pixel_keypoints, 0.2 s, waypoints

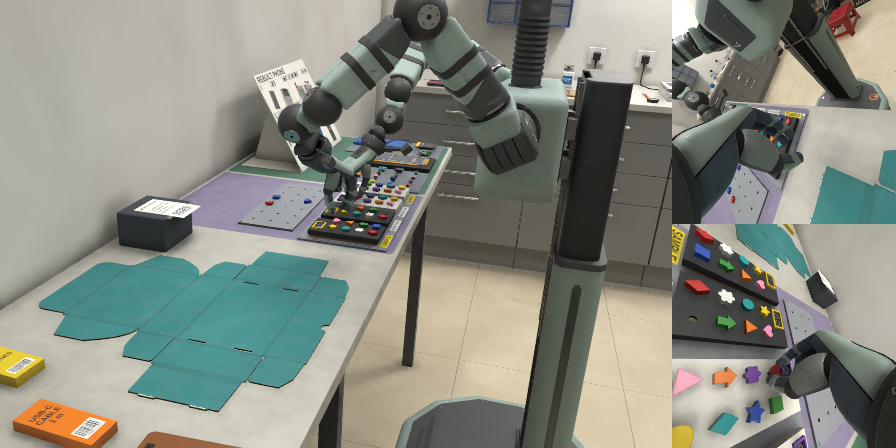R 46 -72 1636, -4 93 35, -87 14 -47, 7, tips 13 26 104, 13 52 105, 5 38 54, -8 35 49. L 5 -33 1311, -3 93 36, -73 22 -65, 21, tips 12 -23 105, 20 -56 105, 5 -56 106, -8 -34 55. Base. Camera 557, 4 -93 -36

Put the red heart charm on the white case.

R520386500521456499514457501t501506499i501495499m500500500r500499501 L503384500493476499510469502t500500500i500500500m500499499r500500500 B500500500
